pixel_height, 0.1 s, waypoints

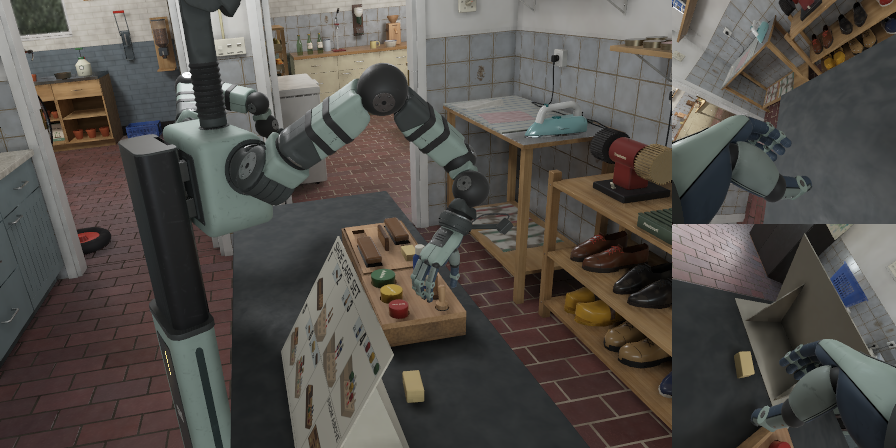R 161 540 921, -1 100 1, -79 0 -61, 60, tips 12 4 105, 17 76 106, 3 76 105, -11 76 102. L -164 525 1697, 0 100 0, -67 0 -74, 41, tips 13 -13 105, 17 -66 105, 3 -66 106, -10 -66 102. Base. Camera 728, -3 39 92, 100 8 0

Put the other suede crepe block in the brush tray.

R435299176499518499501t500500500i500500500m500500500r500500500 L298172203500501500501t500501500i500500500m500500500r500501500 B500500500
